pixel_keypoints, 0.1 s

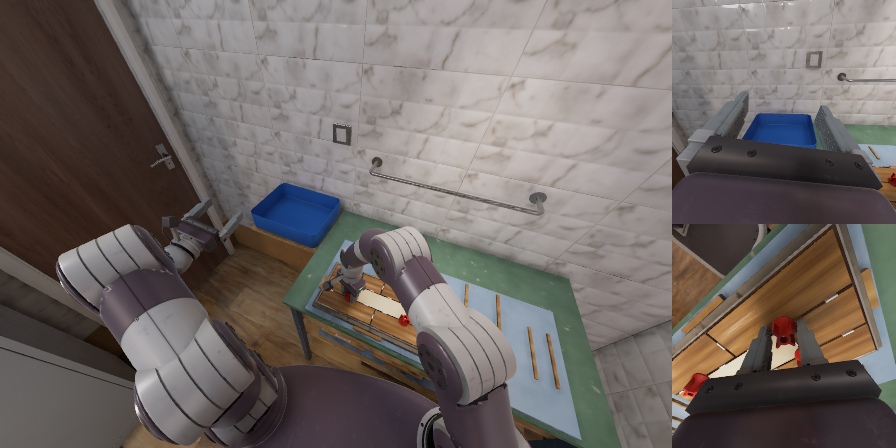R 49 258 819, 0 72 70, -64 -53 55, 37. L -326 -40 648, 34 -71 62, 92 37 -8, 94. Base. Camera 824, 0 -72 -70

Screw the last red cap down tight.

R514576500519614495506593504 L357524500405489500370467500 B500500500
